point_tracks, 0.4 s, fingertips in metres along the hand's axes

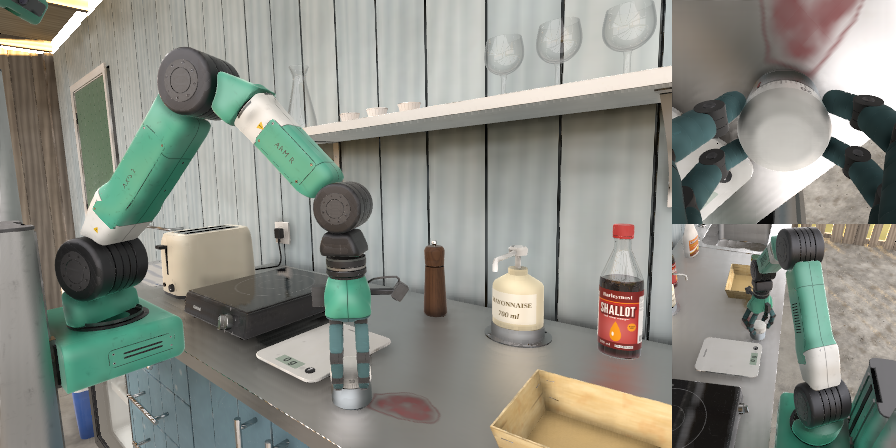R 22 223 632, 4 99 12, -2 13 -99, 49, tips 19 -32 146, 18 33 146, -18 33 146, -18 -33 146. Camera 349, -5 -99 -12
0: (346.4, 292.7, 0.617)
1: (349.2, 358.4, 0.667)
2: (349.9, 380.0, 0.598)
3 thumb: (0.019, -0.032, 0.146)
4 index: (0.018, 0.033, 0.146)
5 middle: (-0.018, 0.033, 0.146)
6 ring: (-0.018, -0.033, 0.146)

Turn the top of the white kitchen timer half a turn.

0: (346.1, 285.4, 0.616)
1: (348.7, 347.4, 0.681)
2: (349.7, 378.3, 0.581)
3 thumb: (0.018, -0.048, 0.146)
4 index: (0.018, 0.049, 0.146)
5 middle: (-0.018, 0.049, 0.146)
6 ring: (-0.018, -0.048, 0.146)
